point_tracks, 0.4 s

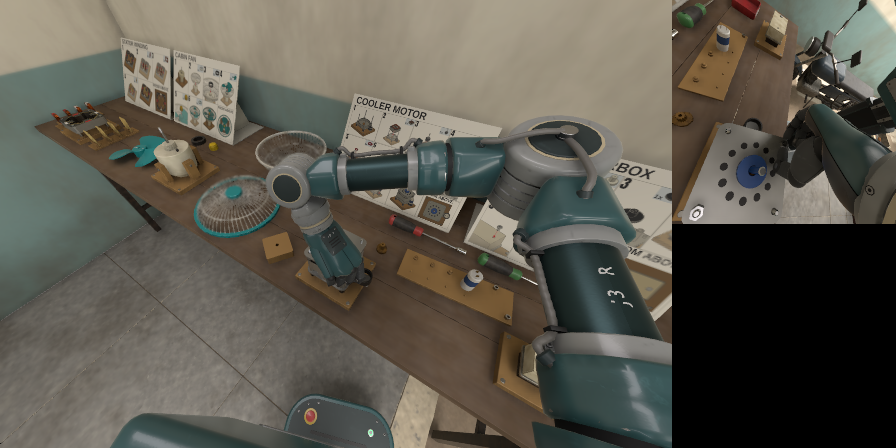R 12 97 491, -3 56 83, 67 62 -40, 6, tips 17 32 106, 18 62 108, 7 44 74, -10 40 66, -21 39 60. Base. Camera 554, 0 -65 -76
0: (344.0, 240.6, 0.392)
1: (336.4, 264.5, 0.497)
2: (344.8, 273.1, 0.486)
3: (0.017, 0.032, 0.106)
4: (0.018, 0.062, 0.108)
5: (0.007, 0.044, 0.074)
6: (-0.010, 0.040, 0.066)
7: (-0.021, 0.039, 0.060)
base: (0.000, 0.000, 0.000)

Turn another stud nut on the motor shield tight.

0: (343.6, 241.2, 0.391)
1: (337.0, 265.8, 0.495)
2: (343.2, 272.6, 0.487)
3: (0.017, 0.036, 0.107)
4: (0.019, 0.056, 0.108)
5: (0.006, 0.044, 0.074)
